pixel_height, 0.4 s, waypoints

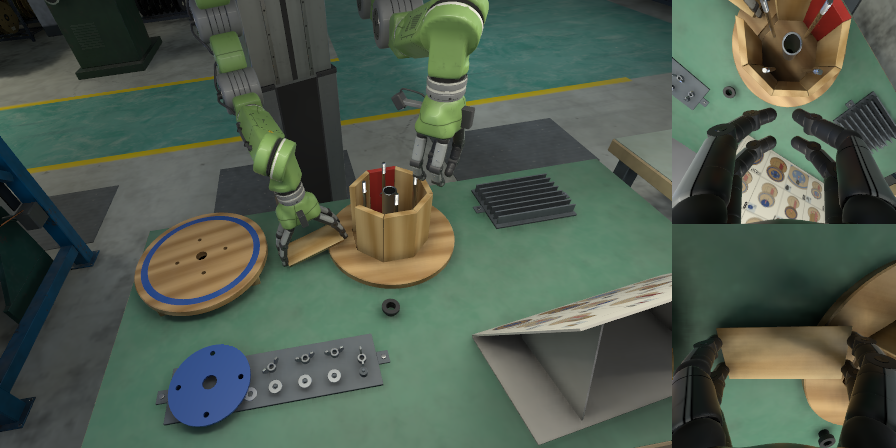R -114 636 613, 15 99 3, 92 -15 36, 126, tips 18 -75 146, 18 75 145, -18 75 145, -18 -75 145. L 146 420 566, -1 100 0, 60 0 80, 16, tips 18 16 146, 18 -16 147, -18 -16 146, -18 17 147. Base. Camera 660, -6 68 73, 100 9 0

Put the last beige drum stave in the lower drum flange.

R310240032500500499495t500505501i500492503m500491503r500509503 L432171242500509499511t500506500i500494500m500494500r500505500 B500500500
